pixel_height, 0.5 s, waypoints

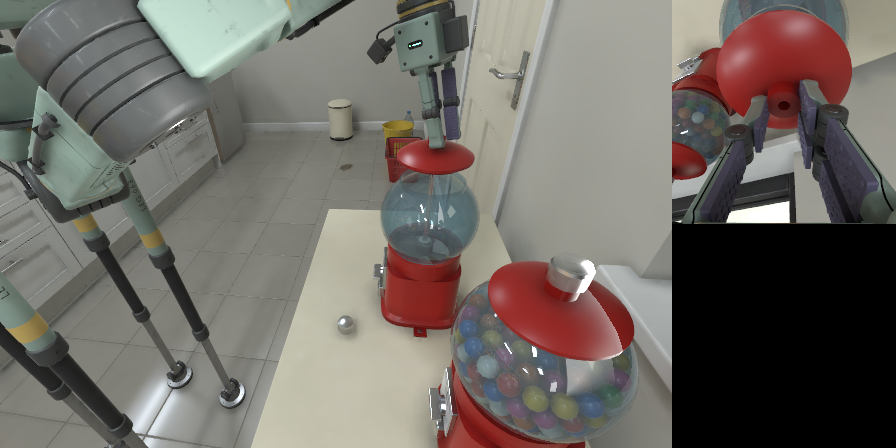R 142 165 463, 21 97 -14, 55 0 83, 23. Base. Camera 520, -4 57 82, 100 6 0

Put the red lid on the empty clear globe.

R436138343498500496492 B500500500
